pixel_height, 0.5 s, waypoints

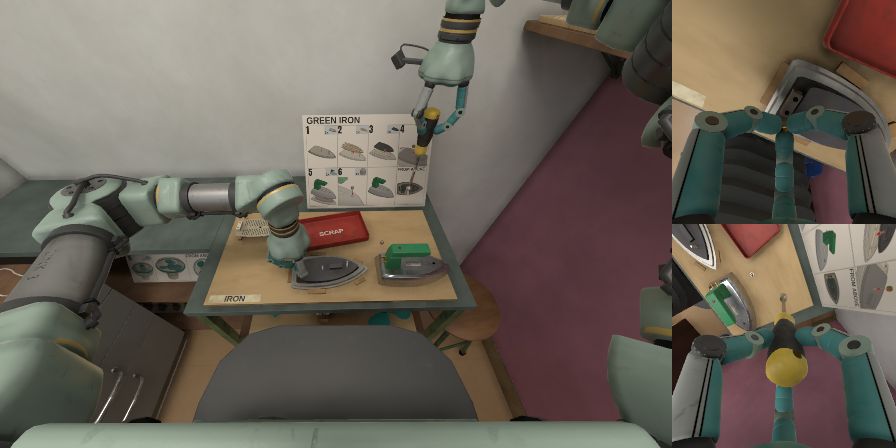R 203 226 489, 0 100 0, 79 0 61, 25, tips 0 -20 144, 19 10 144, -17 10 144. L -103 496 299, 0 100 0, 46 0 89, 6, tips 0 12 132, 10 -6 132, -9 -5 132. Base. Camera 562, 0 75 67, 100 0 0

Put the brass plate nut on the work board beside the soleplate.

R426125337500500500485t500522488i462482469m535484474 L265278027500503501494t500497499i497502497m504502498 B500500500
